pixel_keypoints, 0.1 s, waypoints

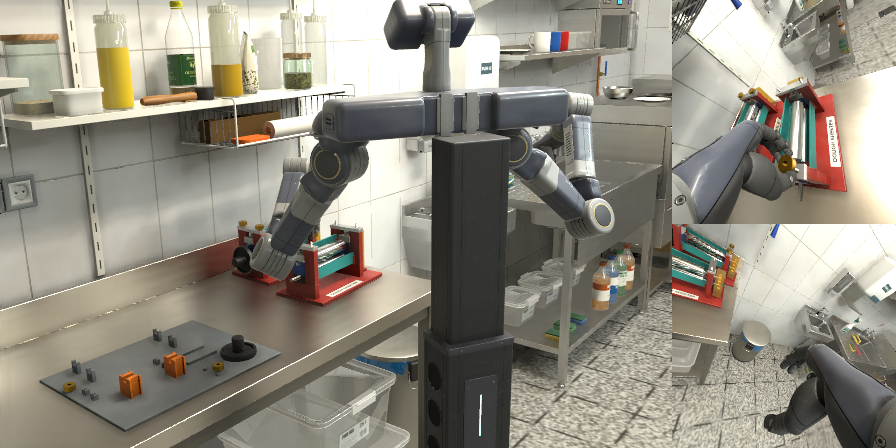R 572 -130 1990, 3 97 26, -35 -23 91, 70, tips 15 4 124, 24 89 126, 6 89 125, -10 41 65, -22 39 59. L -69 27 2048, 3 97 25, -11 26 -96, 18, tips 16 -31 124, 24 -64 125, 6 -63 125, -10 -43 56, -22 -42 50. Base. Camera 768, -3 -97 -26

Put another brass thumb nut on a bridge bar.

R704366500713433498691425502t500500500r500500499l500500500 L474454500474516504475513497t501483494i497509497m500509497r500500500l500500500 B500500500
